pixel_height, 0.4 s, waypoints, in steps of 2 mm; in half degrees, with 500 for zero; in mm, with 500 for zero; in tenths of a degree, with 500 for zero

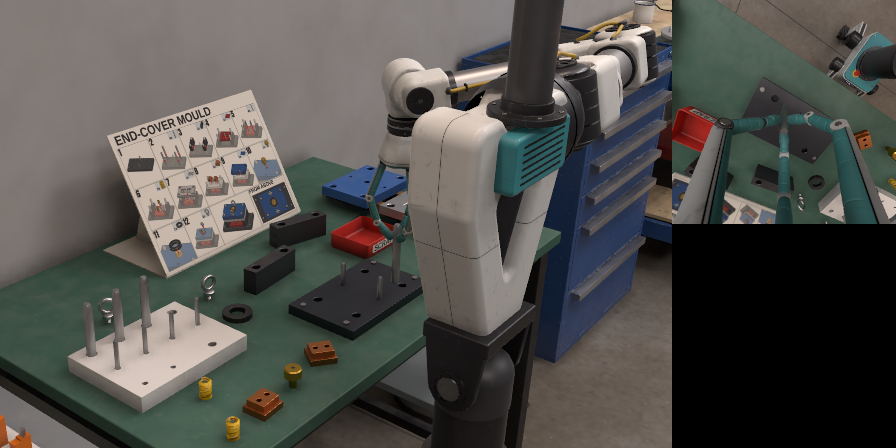R 135 747 1573, 0 100 0, -60 0 -80, 10, tips 0 -11 198, 10 6 199, -10 6 199. Base. Camera 1735, 1 42 91, 100 -3 0

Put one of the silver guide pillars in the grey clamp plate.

R396236492500500500490t500514494i482489492m520487491 B500500500
